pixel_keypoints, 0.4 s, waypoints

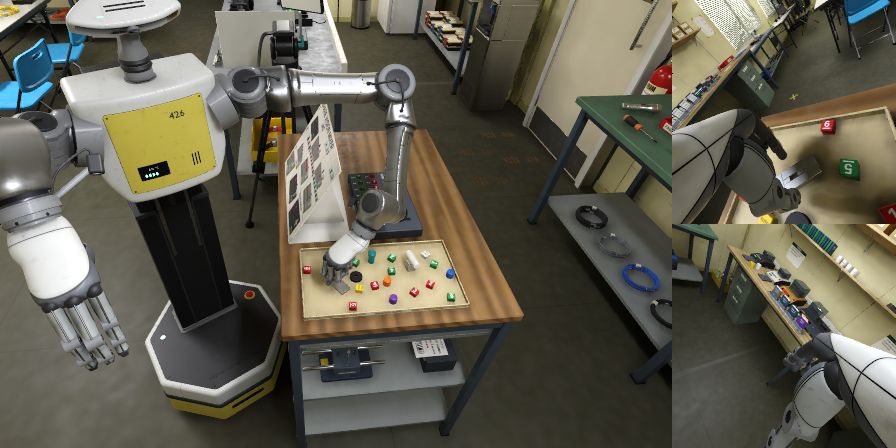R -314 124 548, -3 72 69, 57 58 -58, 104, tips 9 -10 133, 25 112 135, 7 113 135, -11 113 131. L 3 141 1105, -5 73 68, 76 -41 50, 27, tips 14 -21 134, 16 -81 136, 7 -47 80, -11 -44 71. Base. Camera 899, 3 -72 -69

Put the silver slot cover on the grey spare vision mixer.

R230547500 L502538515506577513493589514t500500500i500500500m500500500r500500500 B500500500
